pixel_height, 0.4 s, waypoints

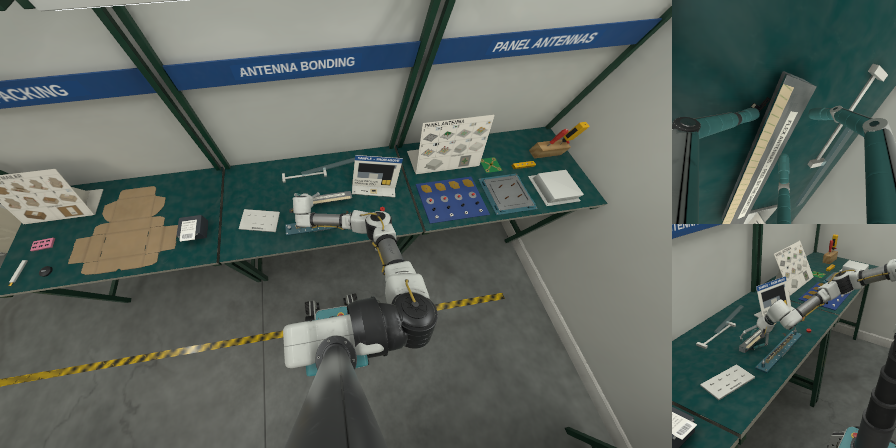R -161 1125 667, -1 82 57, -3 -57 82, 74, tips 0 -44 199, 38 22 199, -38 22 199. Base. Camera 1161, 0 91 41, 100 0 0

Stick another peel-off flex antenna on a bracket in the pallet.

R304200034500500500503t500496501i500500500m500500500 B500500500
